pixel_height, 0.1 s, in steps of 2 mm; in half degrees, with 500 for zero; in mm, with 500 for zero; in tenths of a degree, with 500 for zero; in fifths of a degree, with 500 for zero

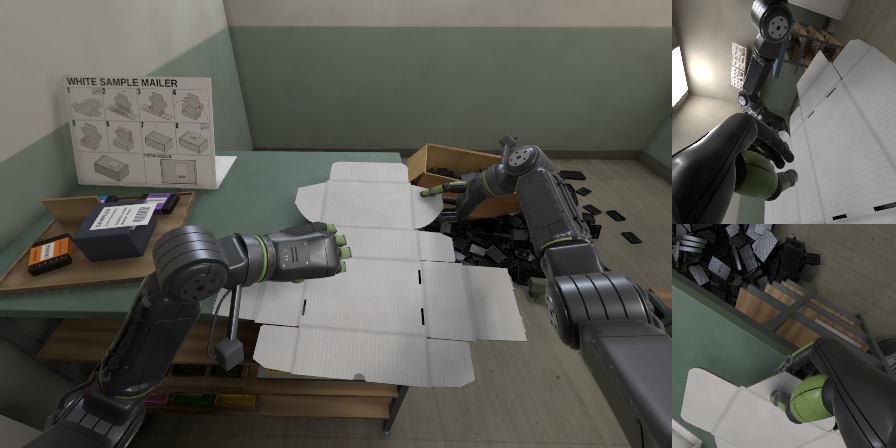R 220 438 583, -93 21 30, 27 95 15, 0, tips 17 39 124, 26 51 124, 5 51 125, -12 51 121, -28 56 109. L -17 378 318, 18 76 62, -97 24 -1, 8, tips 15 -36 125, 21 -58 125, 4 -58 125, -12 -59 122, -28 -61 109. Base. Head 1 42. Camera 1359, 0 67 74, 100 0 0

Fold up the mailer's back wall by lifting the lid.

R419192463502495499500t502531485i494486493m500490494r501495498 L324263490500500500501t500500500i500500501m500500500r500500500l500500500
